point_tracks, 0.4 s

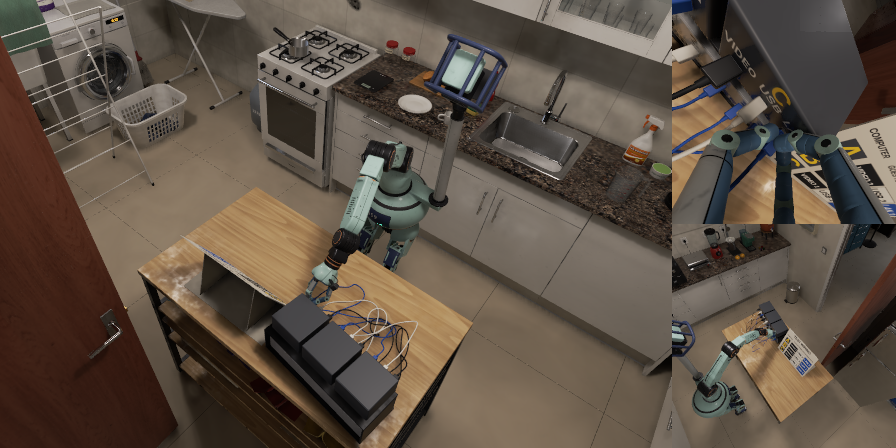R -93 270 1687, -51 84 19, -86 -52 -1, 7, tips 0 -15 146, -3 -2 136, -14 8 145. Base. Camera 1574, 6 -69 -72
0: (325.8, 271.6, 1.664)
1: (312.0, 301.4, 1.687)
2: (305.3, 297.4, 1.687)
3: (0.000, -0.015, 0.146)
4: (-0.003, -0.002, 0.136)
5: (-0.014, 0.008, 0.145)
base: (0.000, 0.000, 0.000)

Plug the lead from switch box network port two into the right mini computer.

0: (327.0, 270.2, 1.667)
1: (313.3, 300.1, 1.690)
2: (306.5, 295.9, 1.690)
3: (0.000, -0.018, 0.146)
4: (0.000, 0.000, 0.137)
5: (-0.017, 0.009, 0.145)
